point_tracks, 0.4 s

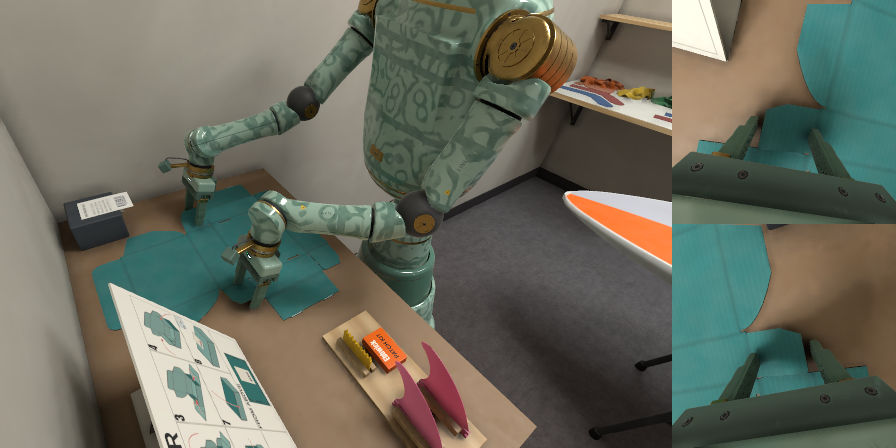R -399 -28 983, -29 86 41, -61 -50 62, 70. L -200 150 786, -36 81 46, -61 -57 55, 70. Base. Camera 1422, 8 -78 -62
0: (198.3, 173.7, 0.933)
1: (198.8, 221.0, 0.955)
2: (187.3, 205.6, 1.010)
10: (259.8, 248.1, 0.731)
11: (236.9, 276.7, 0.811)
12: (255.6, 303.9, 0.761)
base: (0.000, 0.000, 0.000)

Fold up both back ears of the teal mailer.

0: (199.1, 174.8, 0.932)
1: (199.5, 222.2, 0.953)
2: (187.9, 206.7, 1.009)
10: (259.0, 247.4, 0.733)
11: (236.3, 276.0, 0.813)
12: (254.9, 303.1, 0.763)
